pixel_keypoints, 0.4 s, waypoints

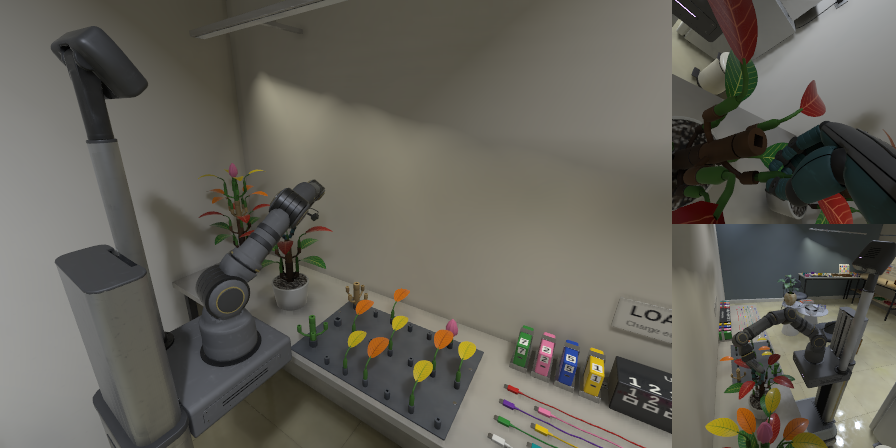R -187 47 1218, -4 80 59, -98 9 -19, 4, tips 12 31 104, 20 48 105, 5 47 105. Base. Camera 715, -2 -94 -34

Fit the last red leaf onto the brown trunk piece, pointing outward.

R449481502453519501450520502t500506498i499496498m500497499 B500500500
